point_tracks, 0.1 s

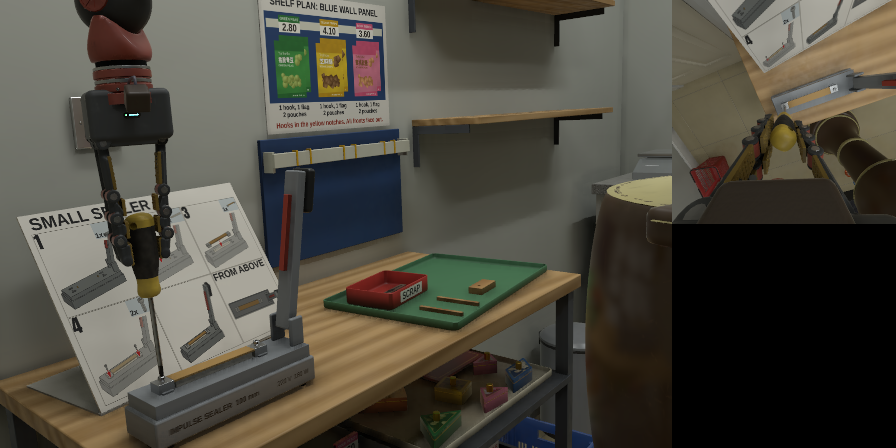R -230 23 747, 7 98 16, 87 -14 47, 32. Camera 380, -5 -98 -17
0: (129.7, 141.0, 0.727)
1: (119.5, 245.8, 0.735)
2: (163.7, 239.1, 0.759)

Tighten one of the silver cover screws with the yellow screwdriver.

0: (129.0, 141.1, 0.725)
1: (127.3, 246.4, 0.728)
2: (155.6, 239.1, 0.763)
